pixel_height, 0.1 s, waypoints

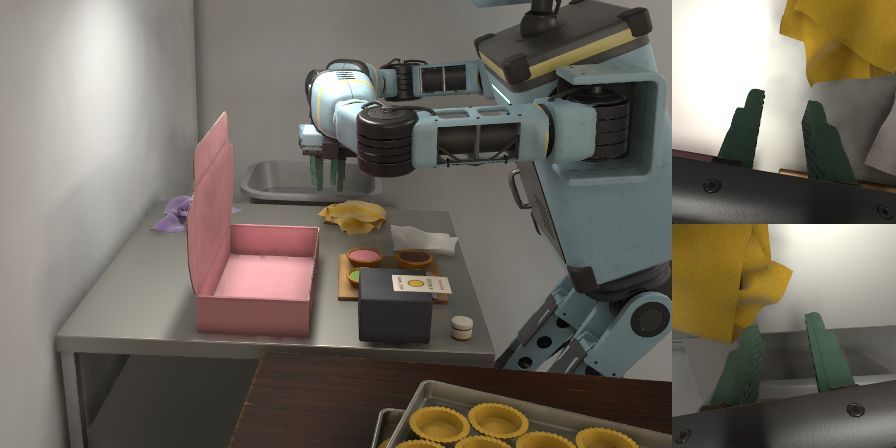R -13 505 1650, 0 100 -8, -99 -1 -13, 32. L 2 467 1490, 0 99 17, 100 0 -4, 30. Base. Camera 580, 1 35 94, 100 -3 0

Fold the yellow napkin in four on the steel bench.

R322193045508485502499 L329183114500499500500 B500500500
